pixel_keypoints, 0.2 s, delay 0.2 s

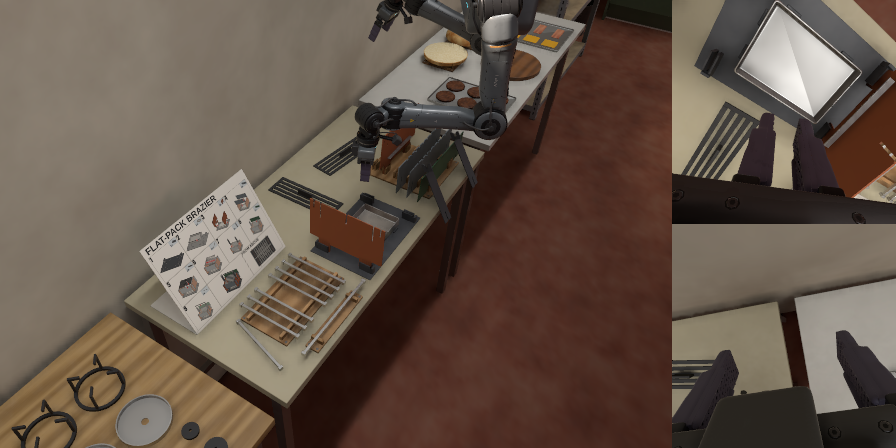R 169 -750 2284, -33 51 80, 56 -58 60, 94. L 93 -155 1841, -2 74 67, -15 66 -74, 20. Base. Camera 1389, 0 -72 -69

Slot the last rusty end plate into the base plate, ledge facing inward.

R554176500 L541351534539403534537392533 B500500500
